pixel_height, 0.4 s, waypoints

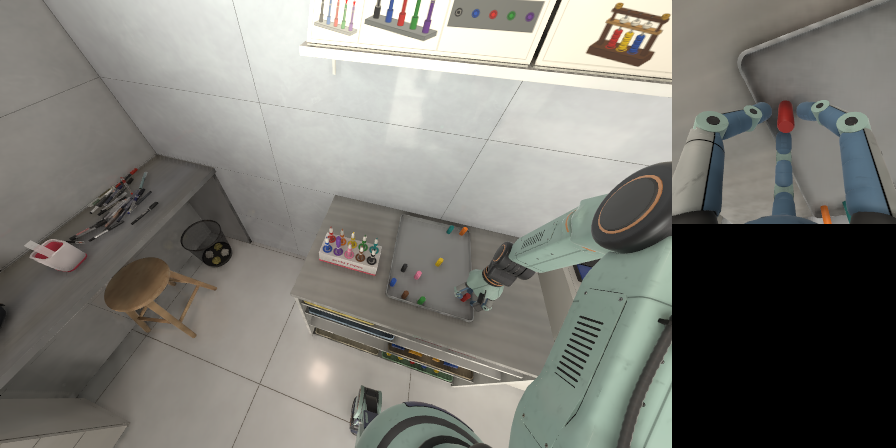R 445 746 265, 1 100 0, -40 0 92, 30, tips 0 -23 146, 20 12 147, -20 11 147. Base. Camera 787, 0 79 61, 100 0 0

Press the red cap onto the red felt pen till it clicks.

R467295041500500500489t500506500i495497500m504498500 B500500500
